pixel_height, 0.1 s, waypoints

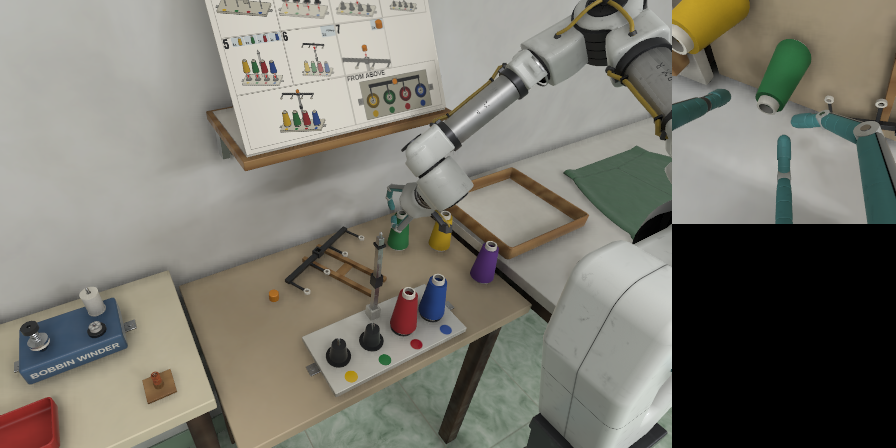R 164 654 860, -16 73 67, -97 1 -24, 53, tips 0 -69 200, 13 8 199, -13 7 200. Camera 787, 1 63 78, 100 -2 0

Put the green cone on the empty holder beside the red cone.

R393217107500500500488t500507500i495497500m505497500
